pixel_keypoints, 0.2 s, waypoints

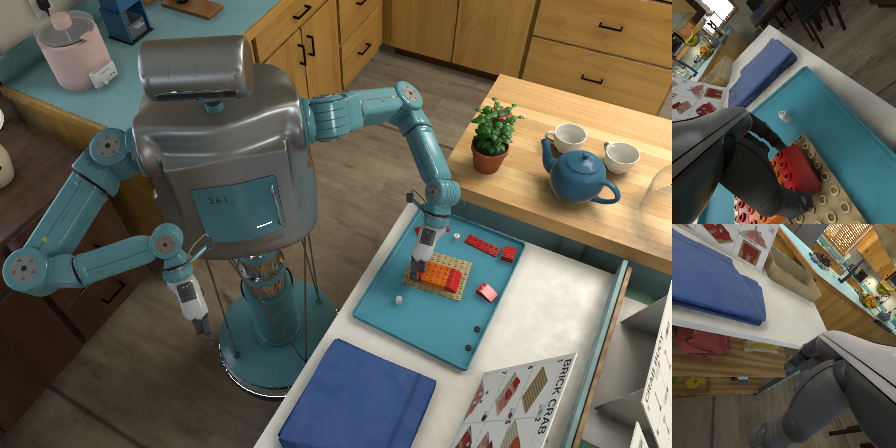R -302 228 1309, 6 63 78, 34 72 -60, 54, tips 15 0 124, 16 95 125, 6 43 74. L 226 116 1523, 6 63 78, 38 -73 57, 38, tips 15 -11 124, 16 -84 125, 6 -45 63. Base. Camera 2130, -6 -62 -78

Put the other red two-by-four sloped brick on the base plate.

R356605500366624502373668498t500500500i500500500m500500500 L585523503585554500580573505t501478497i502523497m500500500 B500500500
